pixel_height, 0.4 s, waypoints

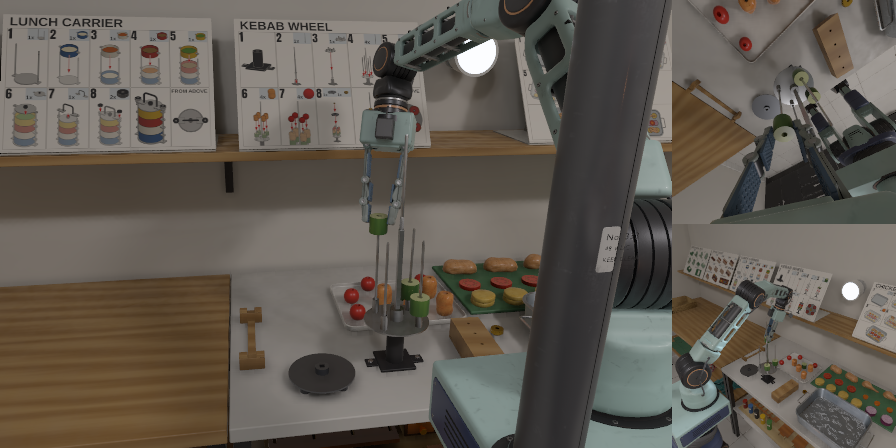R 85 307 965, -10 93 -36, 97 0 -25, 34. Base. Camera 603, 0 32 95, 100 -1 0

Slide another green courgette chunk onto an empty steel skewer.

R377248224500500500496 B500500500
